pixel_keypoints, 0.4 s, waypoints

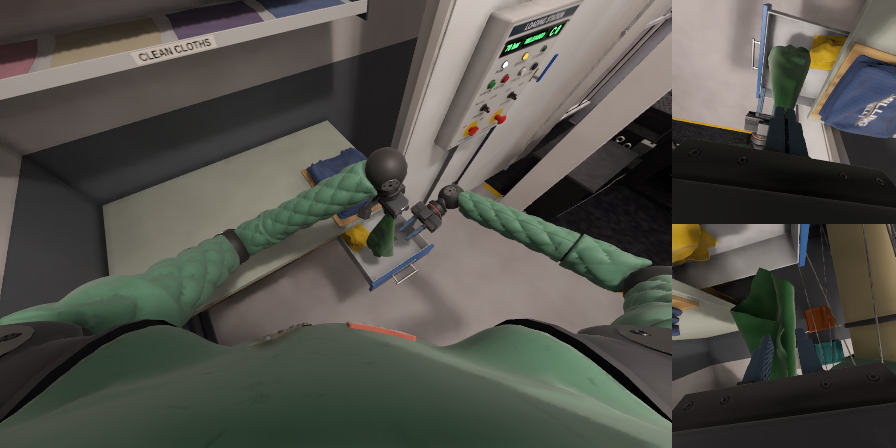R 257 35 834, -76 64 13, 53 72 -45, 30. L 154 -36 659, 24 38 89, -53 -72 45, 2. Base. Head 0 58. Camera 1665, 0 -52 -85

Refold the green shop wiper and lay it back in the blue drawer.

R586489495556514499563526505 L550449500550478497552482503 B500500500 E500499
